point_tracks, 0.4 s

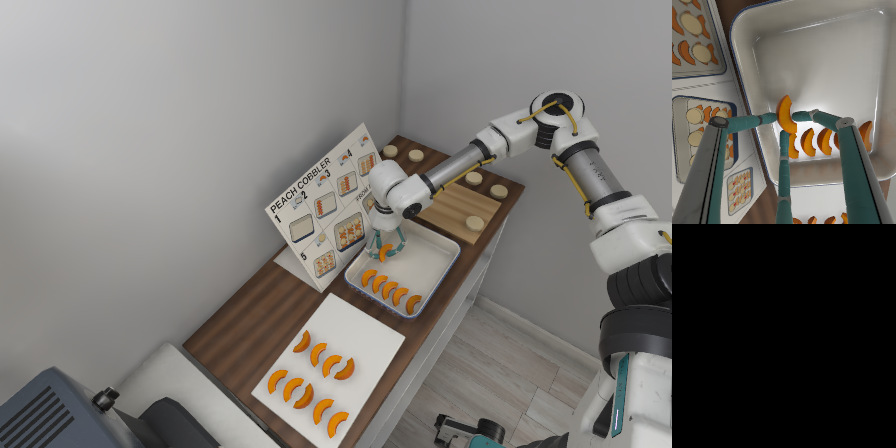R 130 79 1138, 3 61 79, 23 77 -60, 25, tips 0 -19 199, 18 10 200, -15 9 199. Base. Camera 989, -7 -63 -77
0: (383.1, 225.2, 1.043)
1: (378.1, 244.3, 1.152)
2: (382.7, 257.0, 1.125)
3: (0.000, -0.019, 0.199)
4: (0.018, 0.010, 0.200)
5: (-0.015, 0.009, 0.199)
base: (0.000, 0.000, 0.000)

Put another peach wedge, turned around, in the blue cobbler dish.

0: (382.4, 230.8, 1.062)
1: (378.6, 251.1, 1.166)
2: (381.1, 259.5, 1.148)
3: (0.000, -0.017, 0.198)
4: (0.011, 0.006, 0.198)
5: (-0.013, 0.010, 0.198)
